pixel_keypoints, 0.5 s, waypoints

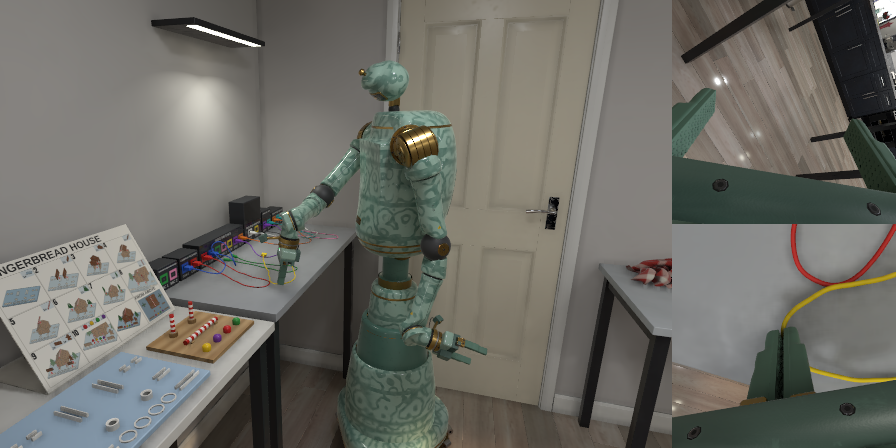R -185 190 1399, -21 96 20, -22 -25 94, 2. L 441 420 1325, 94 35 -6, 14 -52 -84, 110. Base. Camera 1437, 1 -97 -26

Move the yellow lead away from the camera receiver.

R451532500445585495444580505 L601674500
